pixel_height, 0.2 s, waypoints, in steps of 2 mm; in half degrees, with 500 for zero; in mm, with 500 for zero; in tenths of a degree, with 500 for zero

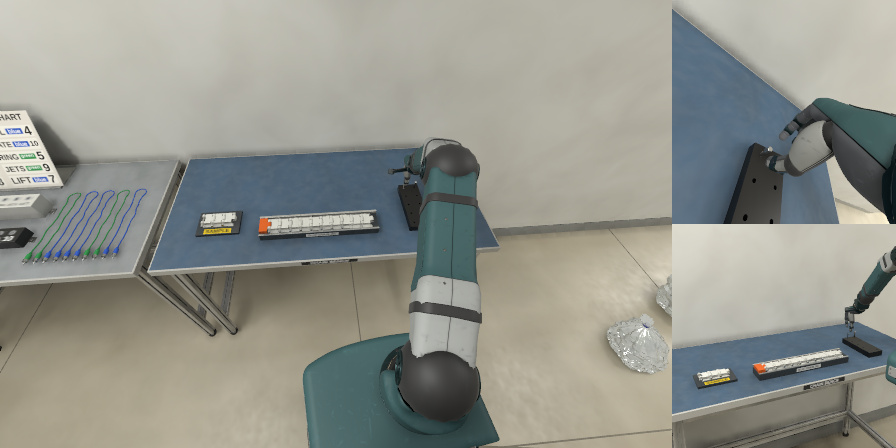R 274 753 810, 4 99 12, 16 -12 98, 19, tips 15 23 125, 15 71 126, 6 43 74. Base. Camera 1713, 0 79 61, 100 0 0

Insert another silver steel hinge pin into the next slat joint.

R406178472504518514499t500500500i500500500m500500500
